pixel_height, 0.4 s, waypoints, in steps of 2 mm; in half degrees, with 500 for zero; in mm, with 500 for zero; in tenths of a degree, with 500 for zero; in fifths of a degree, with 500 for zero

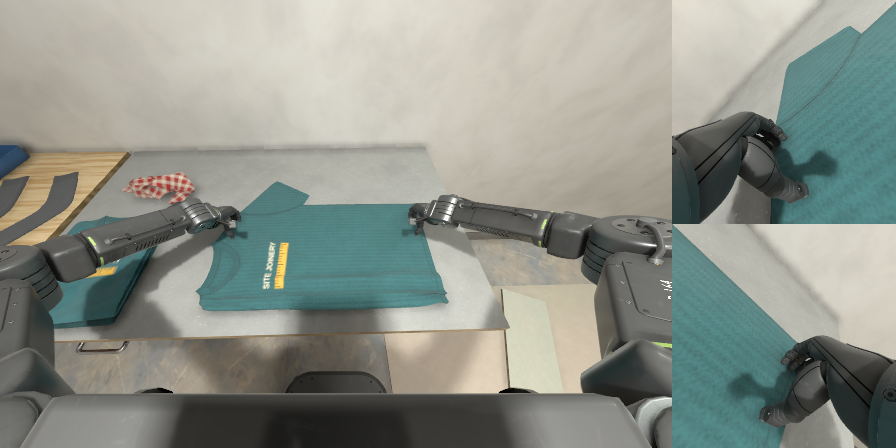R 265 599 467, 0 100 0, -3 -1 100, 60, tips 13 3 104, 18 76 105, 3 75 105, -11 76 102, -23 77 91. L -339 599 454, 0 100 1, 3 1 -100, 60, tips 13 -3 104, 18 -76 106, 4 -76 105, -11 -76 102, -22 -75 92. Base. Head 0 52. Camera 1412, 0 79 62, 100 0 0

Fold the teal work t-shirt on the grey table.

R413224406500500500490t500506501i500494500m500494500r500493500l500494501 L234227406500500500489t500494500i500504500m500506500r500507500l499504500 B500500500
